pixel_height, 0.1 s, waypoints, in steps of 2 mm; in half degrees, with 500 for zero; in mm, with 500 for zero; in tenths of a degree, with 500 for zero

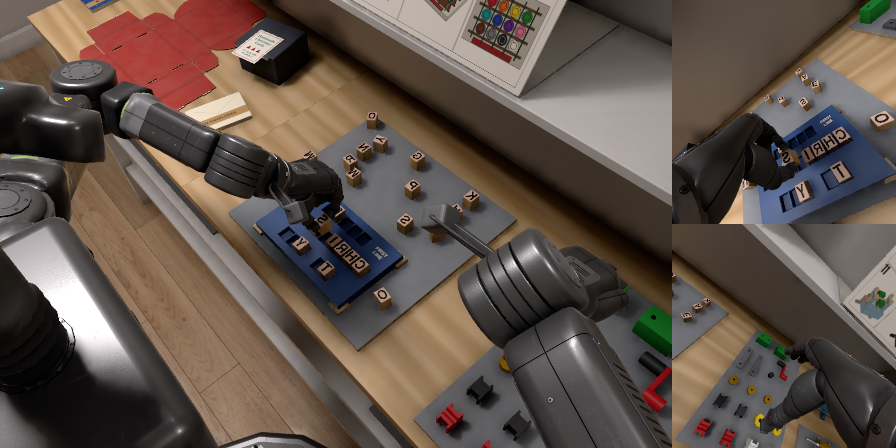R 166 580 300, 0 100 0, 78 0 63, 96, tips 15 -12 123, 21 106 124, 4 106 125, -13 107 122, -28 104 102. L -103 751 588, 0 100 0, -77 0 -64, 9, tips 16 -30 124, 15 -62 125, 7 -45 63, -10 -43 56, -22 -42 51. Base. Camera 1612, -9 79 61, 99 11 0

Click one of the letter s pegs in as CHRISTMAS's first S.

R549316516500500500500 L322217429500500500491t501493498i501507498m500500500r500500500l501501500 B500500500
